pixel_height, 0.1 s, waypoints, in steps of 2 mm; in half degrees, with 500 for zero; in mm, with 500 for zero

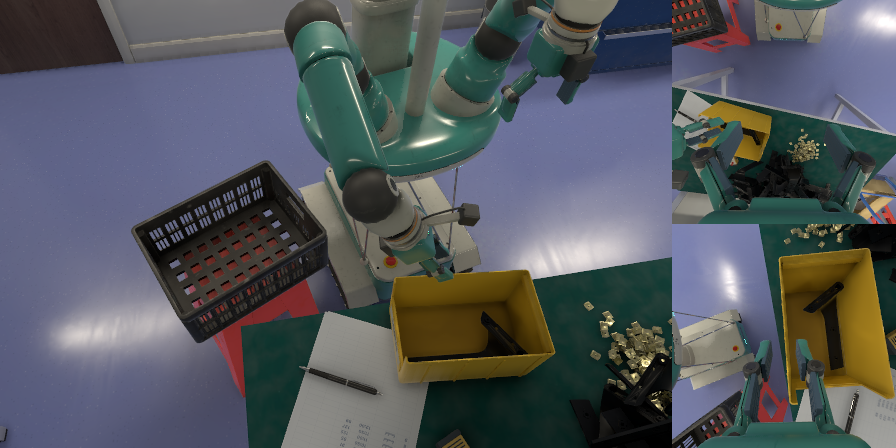R 173 694 380, 55 83 3, 3 2 -100, 30. L 310 527 563, 0 100 0, 93 0 36, 96. Camera 1609, 0 84 55, 100 0 0

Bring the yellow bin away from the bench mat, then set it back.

R446265456498496497500 L533107541
